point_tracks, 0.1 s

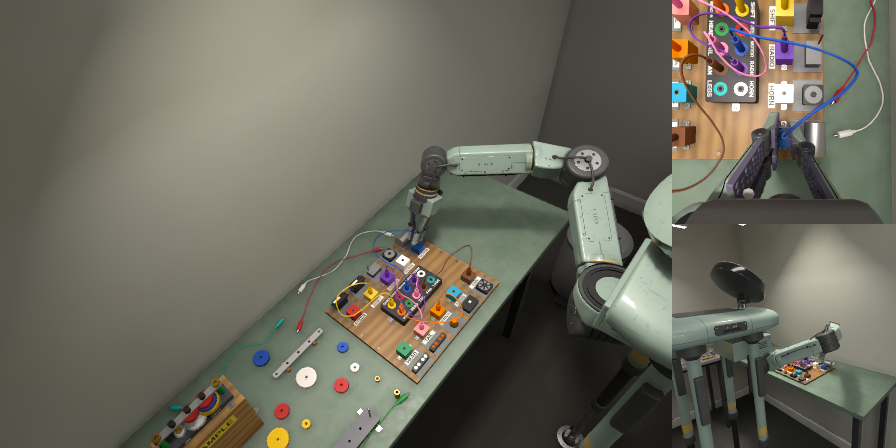R 236 36 1335, -12 83 54, -72 -45 53, 11. Base. Camera 1129, -14 -67 -73
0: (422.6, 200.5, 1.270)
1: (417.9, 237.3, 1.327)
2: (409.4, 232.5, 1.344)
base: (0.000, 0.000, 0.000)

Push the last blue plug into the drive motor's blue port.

0: (424.6, 197.8, 1.274)
1: (419.1, 234.3, 1.332)
2: (412.0, 230.3, 1.346)
